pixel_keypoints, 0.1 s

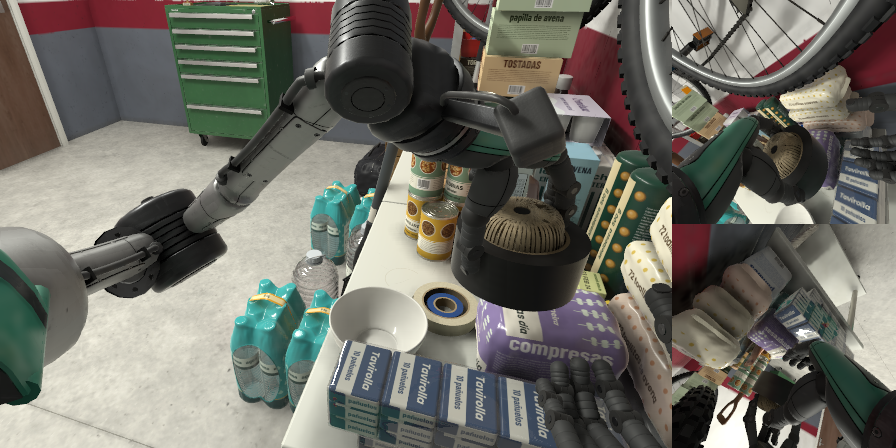R 207 87 285, 11 -70 70, 3 71 70, 83, tips 15 -2 125, 21 96 125, 4 96 125, -12 97 122, -28 97 106. L 162 11 363, 23 77 59, -87 44 -23, 84, tips 15 2 124, 24 -95 125, 7 -98 125, -10 -43 56, -22 -41 51. Camera 507, 0 -85 -52

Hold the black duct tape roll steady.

R857908547814599531746712534t500499500i500500500m500500500r500500500l500500500 L681330497638548503711483493t500475500i499511501m500512500r500500500l500500500
